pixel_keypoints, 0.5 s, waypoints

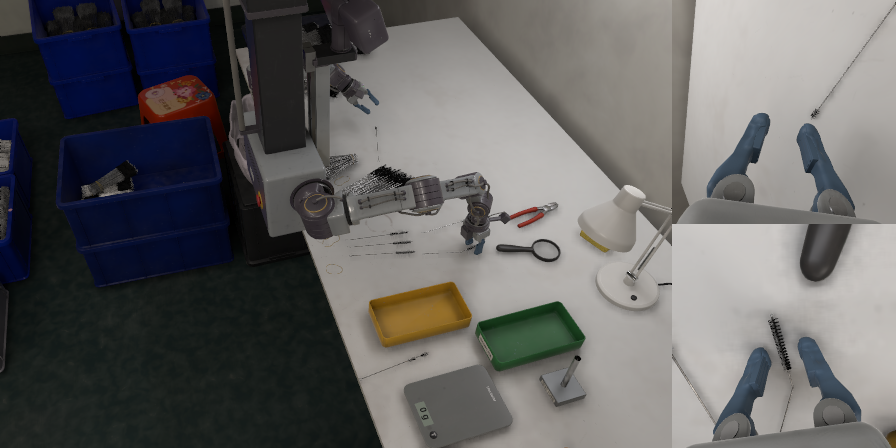R 411 63 1820, 7 67 74, 46 64 -62, 28. L 124 -420 2171, 72 50 47, -68 65 35, 28. Base. Camera 2058, 1 -70 -72

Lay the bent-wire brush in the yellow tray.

R640490501633526498639536505 L510292500 B500500500
